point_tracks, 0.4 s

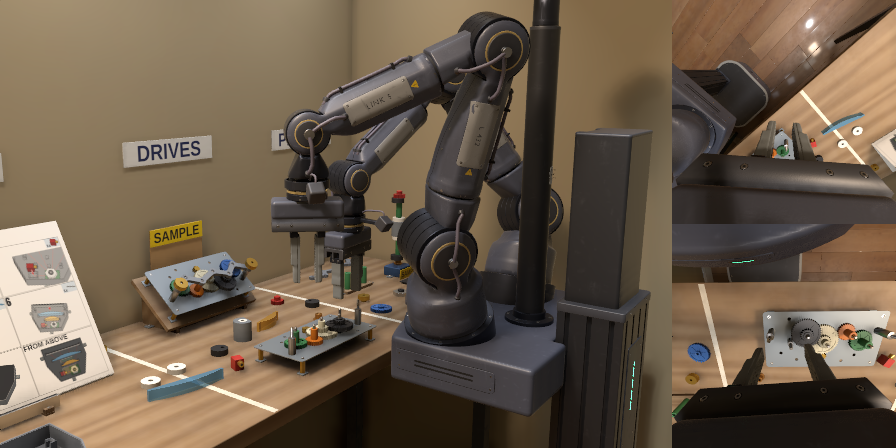R 23 130 1451, 0 98 20, -54 17 -83, 58. L -45 79 1139, 0 98 20, -100 2 -10, 23. Camera 524, 0 -98 -20
0: (346.9, 229.2, 1.427)
1: (356.3, 283.0, 1.483)
2: (336.1, 292.2, 1.419)
10: (306.1, 198.2, 1.115)
11: (292.9, 273.4, 1.137)
12: (320.0, 272.7, 1.141)

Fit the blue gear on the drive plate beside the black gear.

0: (363.5, 219.6, 1.515)
1: (368.7, 270.1, 1.576)
2: (356.9, 279.7, 1.501)
10: (306.1, 198.1, 1.115)
11: (292.9, 273.3, 1.137)
12: (319.9, 272.7, 1.142)
